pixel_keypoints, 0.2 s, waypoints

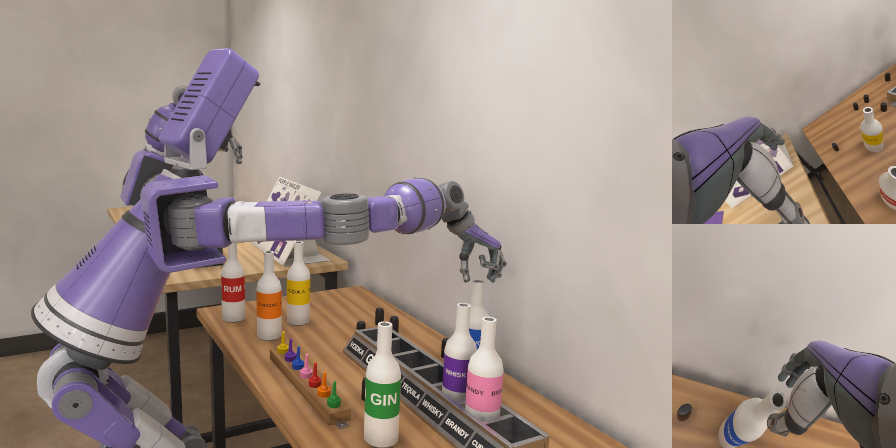R 344 125 1485, -1 98 22, 98 -3 19, 46, tips 15 16 125, 24 78 126, 7 77 126, -10 40 65. L -364 -199 1953, -1 98 22, -90 8 -42, 96, tips 15 12 123, 23 -106 124, 6 -106 125, -10 -40 66. Base. Camera 703, 2 -98 -22

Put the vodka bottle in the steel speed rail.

R643518503629592504652590503t500504500i500494500m500494500r500500500 L384347500t500500500i500500500m500500500r500500500 B500500500
